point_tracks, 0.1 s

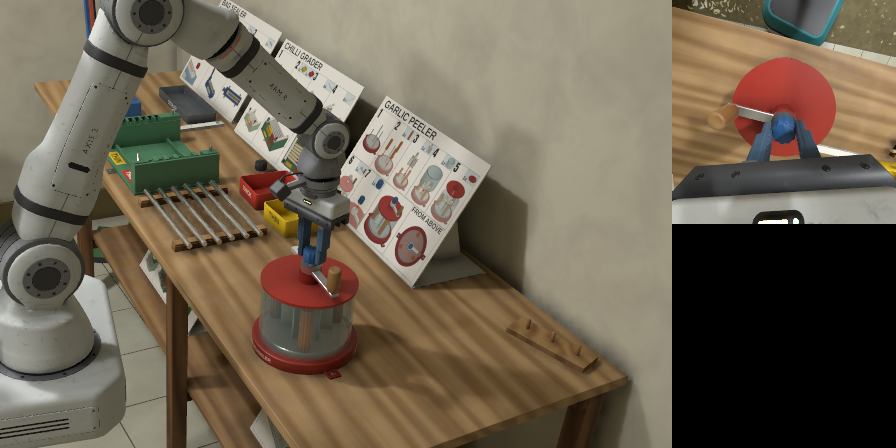R -42 50 1483, -9 88 47, -74 -37 55, 30. Camera 933, 9 -88 -47
0: (317.0, 189.9, 1.427)
1: (321.7, 256.9, 1.469)
2: (301.0, 245.7, 1.497)

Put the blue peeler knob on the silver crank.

0: (317.0, 190.4, 1.428)
1: (313.2, 254.7, 1.476)
2: (309.4, 248.9, 1.492)
